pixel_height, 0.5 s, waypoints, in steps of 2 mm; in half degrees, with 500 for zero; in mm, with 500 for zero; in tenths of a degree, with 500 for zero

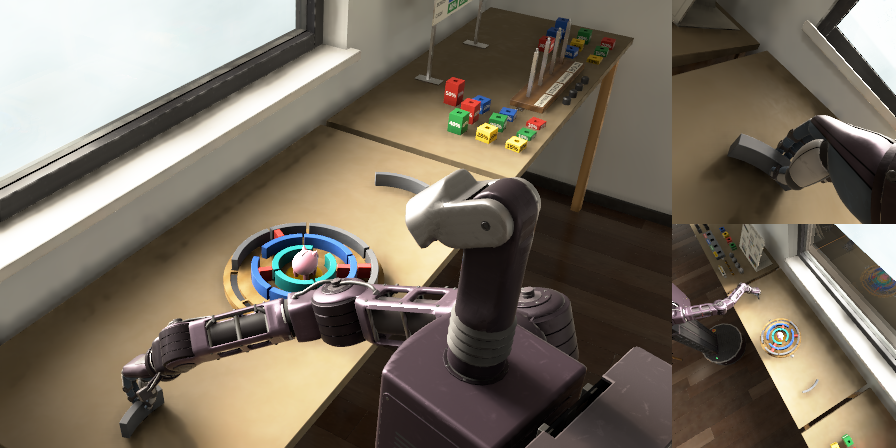R -300 1013 920, 0 100 0, -82 0 58, 9, tips 12 29 104, 20 50 105, 5 51 105, -9 33 52, -16 30 49. Base. Camera 1847, 2 56 82, 100 -3 0

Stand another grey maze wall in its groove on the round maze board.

R143383438500498500491t502515495i499492498m499493497r500501500l501500500
